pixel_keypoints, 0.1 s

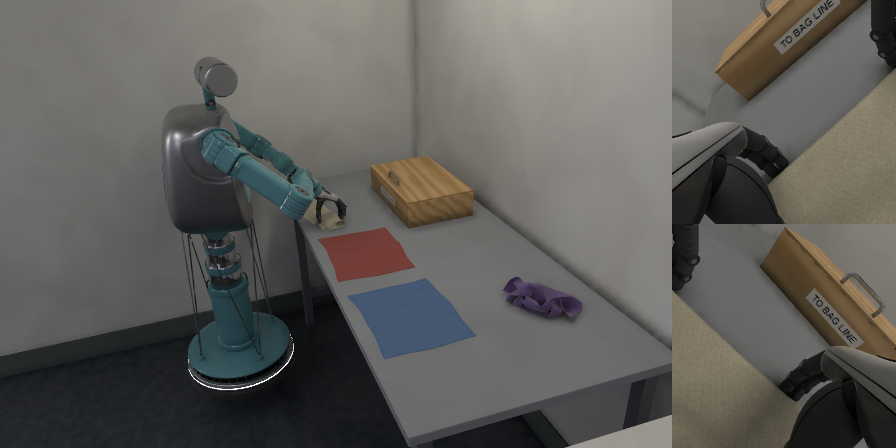R -23 -26 2194, 7 89 44, 90 -25 35, 76, tips 15 1 124, 21 92 125, 4 92 125. L -103 -96 2352, 8 90 44, -90 25 -35, 76, tips 15 -1 125, 21 -92 125, 4 -93 125. Base. Camera 963, -8 -89 -44

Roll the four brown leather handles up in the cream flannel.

R491447500483492501503484499t500506500i500495500m500495500 L472426500466468501484462499t500496500i500505500m500505500 B500500500
